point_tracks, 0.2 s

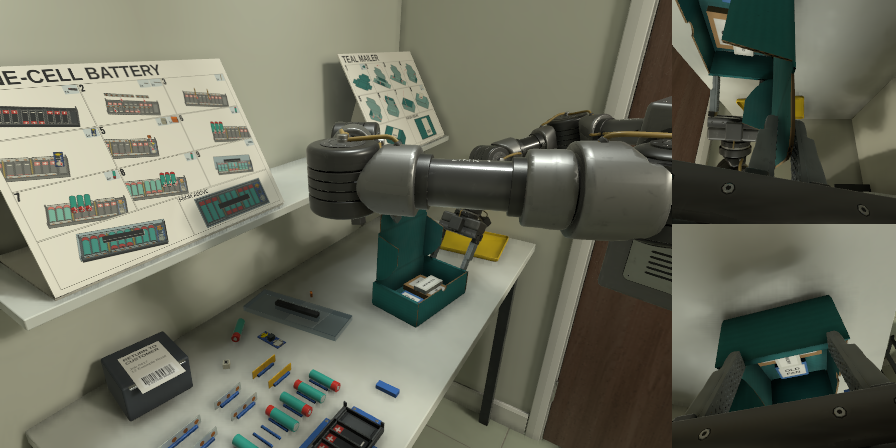R 304 95 1146, -36 93 3, 69 28 -67, 83. L 138 -21 1031, 41 47 78, -68 -42 60, 14. Base. Camera 613, 0 -92 -39
0: (464.3, 216.5, 1.143)
1: (431.9, 251.9, 1.181)
2: (465.1, 264.9, 1.112)
10: (375.3, 188.2, 0.937)
11: (386.6, 211.7, 1.041)
12: (397.2, 217.4, 1.021)
base: (0.000, 0.000, 0.000)

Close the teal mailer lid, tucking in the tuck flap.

0: (463.1, 222.0, 1.147)
1: (431.3, 257.2, 1.187)
2: (464.2, 270.6, 1.118)
10: (374.1, 188.8, 0.940)
11: (387.7, 213.3, 1.040)
12: (393.9, 216.6, 1.028)
